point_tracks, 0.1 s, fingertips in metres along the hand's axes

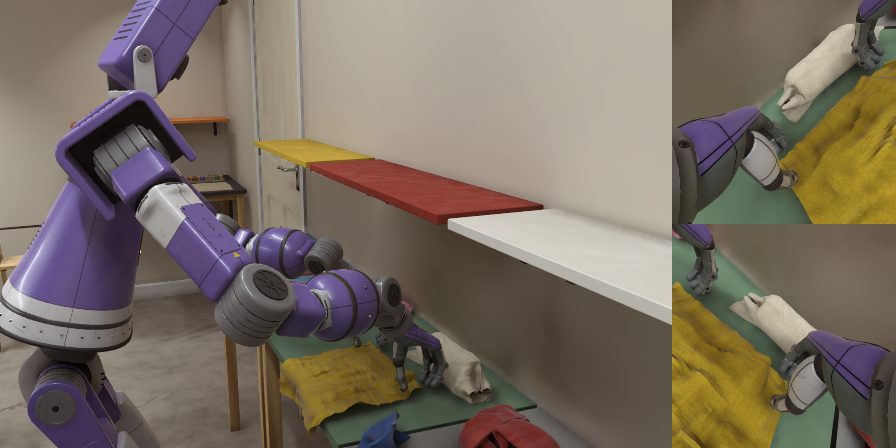R 154 307 1280, -1 98 20, 85 -10 52, 37, tips 15 21 124, 21 73 125, 4 73 125, -12 73 122. L 76 265 1483, -1 98 21, -98 2 -17, 37, tips 15 -21 124, 21 -73 125, 3 -73 125, -12 -74 122. Base. Camera 605, -2 -98 -22
0: (415.6, 322.0, 1.255)
1: (402.1, 383.6, 1.265)
2: (424.9, 376.9, 1.295)
3 thumb: (0.015, 0.021, 0.124)
4 index: (0.021, 0.073, 0.125)
5 middle: (0.004, 0.073, 0.125)
6 ring: (-0.012, 0.073, 0.122)
10: (369.9, 289.3, 1.458)
11: (356.3, 340.7, 1.478)
12: (380.8, 339.4, 1.488)
13 thumb: (0.015, -0.021, 0.124)
14 index: (0.021, -0.073, 0.125)
15 middle: (0.003, -0.073, 0.125)
16 ring: (-0.012, -0.074, 0.122)
base: (0.000, 0.000, 0.000)

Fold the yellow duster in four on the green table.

0: (415.4, 325.1, 1.257)
1: (402.1, 386.7, 1.266)
2: (425.0, 379.9, 1.296)
5 middle: (0.004, 0.072, 0.125)
10: (369.6, 291.8, 1.459)
11: (355.8, 343.1, 1.479)
12: (380.4, 341.8, 1.490)
